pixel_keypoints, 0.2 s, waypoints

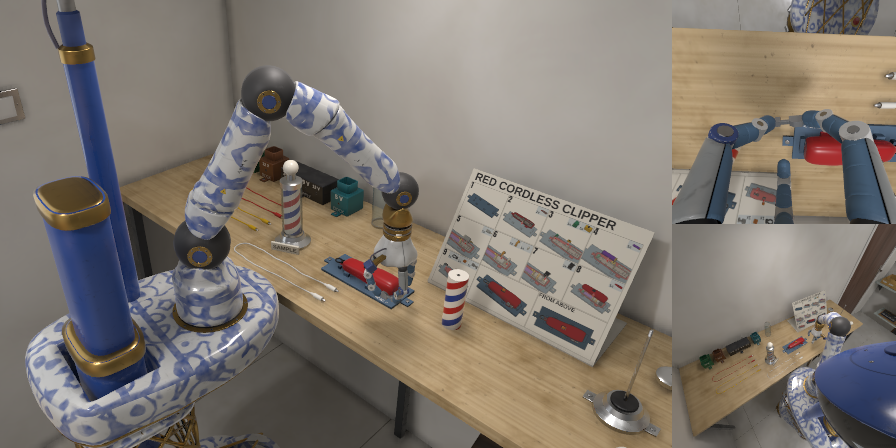R 126 150 1289, -1 86 51, -33 -48 81, 57, tips 0 -20 147, 28 16 147, -50 29 147. Base. Camera 872, 1 -86 -52

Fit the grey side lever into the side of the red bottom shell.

R556509558556585561548562551t500504499i495496498m500500500 B500500500
